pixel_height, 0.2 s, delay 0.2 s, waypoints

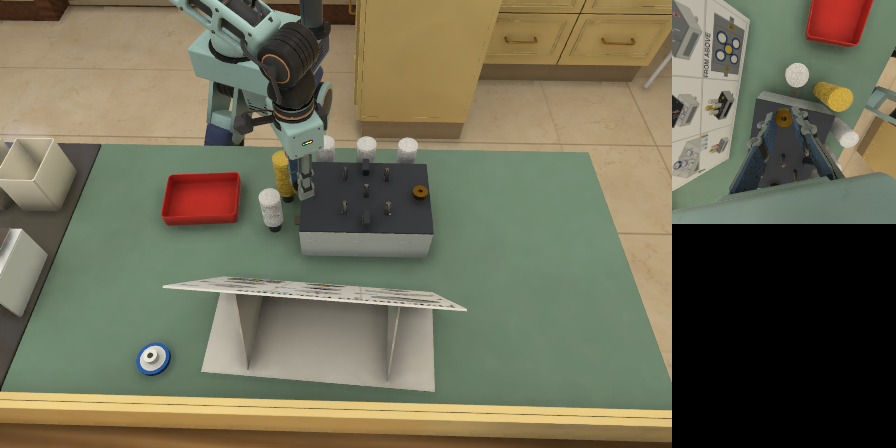R -69 690 556, -1 100 0, -45 0 89, 27. Camera 858, 0 83 56, 100 0 0

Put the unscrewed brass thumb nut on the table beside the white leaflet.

R288205145499601500488
